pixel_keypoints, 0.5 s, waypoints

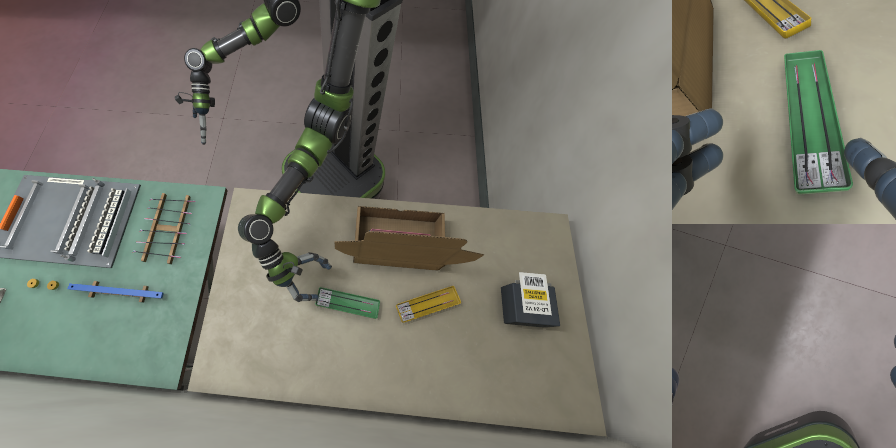R -525 -376 1234, -34 57 75, -35 -82 46, 126, tips 0 -75 146, 12 74 147, -12 74 147. L -47 159 888, 78 36 50, -32 93 -18, 74, tips 0 46 145, 12 -45 146, -12 -45 146. Base. Camera 995, -1 -35 -94

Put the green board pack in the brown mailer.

R365315500368374500362336500 L466590492496635492508581494t500500500i500500500m500500500 B500500500
